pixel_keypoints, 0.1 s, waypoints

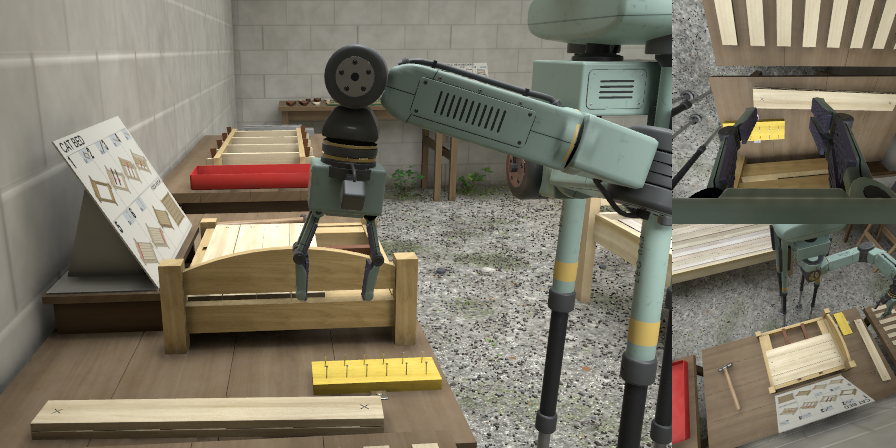R -1 72 778, -10 96 25, -99 -8 -10, 68. Base. Camera 489, -1 -96 -26

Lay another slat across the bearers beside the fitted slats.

R509443500534591500462584500 B500506500
